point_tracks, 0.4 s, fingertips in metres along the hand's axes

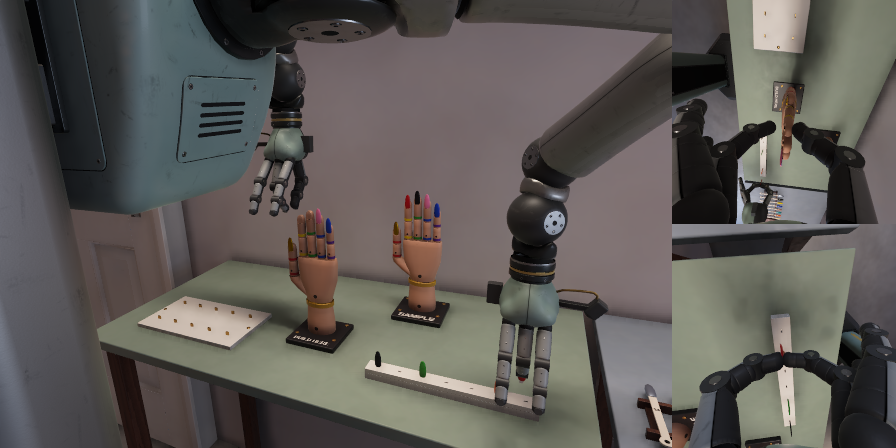R 281 220 640, 1 98 21, -43 19 -88, 0, tips 0 -9 128, 23 88 140, 0 6 130, -23 88 140. L -92 -41 844, 1 98 22, 43 -20 88, 17, tips 0 18 143, 23 -88 139, 0 -17 145, -23 -91 138. Base. Camera 473, -5 -96 -27
0: (528.4, 293.7, 0.615)
1: (521.8, 365.7, 0.648)
2: (521.2, 372.2, 0.631)
3 thumb: (0.000, -0.009, 0.128)
4 index: (0.023, 0.088, 0.140)
5 middle: (0.000, 0.006, 0.130)
6 ring: (-0.023, 0.088, 0.140)
10: (286.4, 140.8, 0.818)
11: (293.6, 200.8, 0.861)
12: (283.7, 203.8, 0.828)
13 thumb: (0.000, 0.018, 0.143)
14 index: (0.023, -0.088, 0.139)
15 middle: (0.000, -0.017, 0.145)
16 ring: (-0.023, -0.091, 0.138)
base: (0.000, 0.000, 0.000)

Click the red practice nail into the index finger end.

0: (485.9, 241.5, 0.633)
1: (481.8, 314.3, 0.666)
2: (480.1, 319.3, 0.648)
3 thumb: (0.000, 0.004, 0.119)
4 index: (0.023, 0.082, 0.144)
5 middle: (0.000, -0.016, 0.114)
6 ring: (-0.023, 0.086, 0.142)
10: (236.6, 143.8, 0.829)
11: (248.2, 202.1, 0.877)
12: (233.8, 206.3, 0.837)
13 thumb: (0.000, 0.023, 0.144)
14 index: (0.023, -0.102, 0.130)
15 middle: (0.000, -0.021, 0.146)
16 ring: (-0.023, -0.102, 0.129)
base: (0.000, 0.000, -0.001)
